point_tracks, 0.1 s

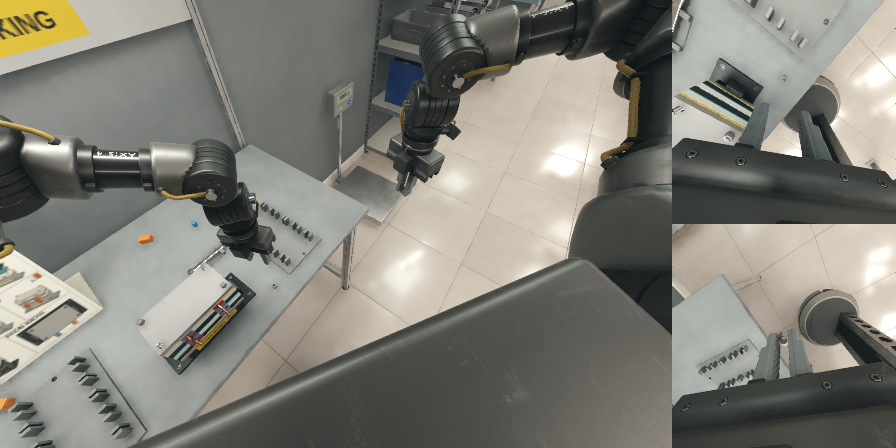R 166 -87 593, 0 59 81, 62 64 -46, 12. L -198 85 620, 0 59 81, 97 18 -13, 37. Base. Camera 1602, 0 -59 -81
0: (416.1, 145.6, 0.496)
1: (398.2, 183.5, 0.600)
2: (408.0, 191.0, 0.585)
10: (242.8, 229.8, 0.523)
11: (267.8, 258.6, 0.616)
12: (247.1, 254.1, 0.624)
base: (0.000, 0.000, 0.000)

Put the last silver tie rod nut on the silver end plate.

0: (416.0, 145.4, 0.496)
1: (399.9, 184.7, 0.598)
2: (406.1, 189.4, 0.588)
10: (249.5, 241.3, 0.561)
11: (272.1, 266.7, 0.655)
12: (252.6, 262.5, 0.662)
